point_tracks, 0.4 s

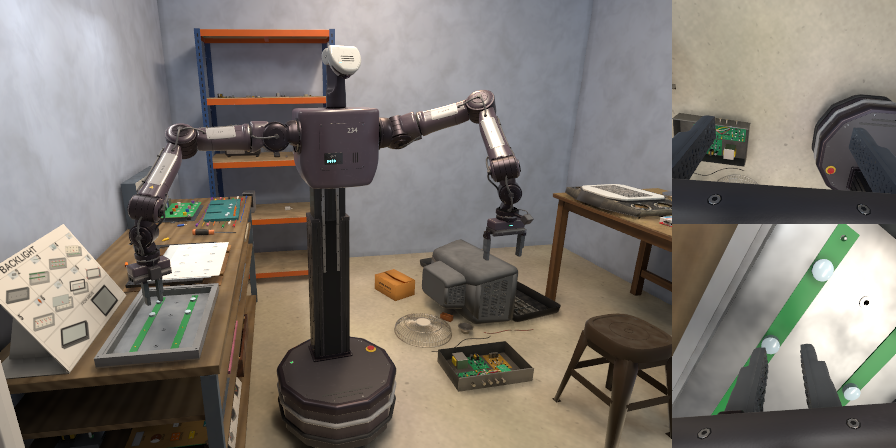R -549 226 1306, 1 96 30, 70 -22 68, 26. L 545 99 1416, 1 95 30, -97 9 -24, 110. Base. Camera 1418, -1 -95 -30
0: (147.6, 261.0, 1.270)
1: (145.4, 300.6, 1.290)
2: (160.6, 295.4, 1.322)
10: (505.5, 218.1, 1.380)
11: (484.0, 255.3, 1.400)
12: (518.8, 251.2, 1.432)
base: (0.000, 0.000, 0.000)

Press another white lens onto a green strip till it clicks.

0: (147.8, 260.9, 1.269)
1: (145.6, 300.6, 1.289)
2: (160.8, 295.4, 1.321)
10: (506.0, 218.6, 1.380)
11: (484.5, 255.8, 1.400)
12: (519.3, 251.7, 1.431)
base: (-0.010, -0.003, -0.024)
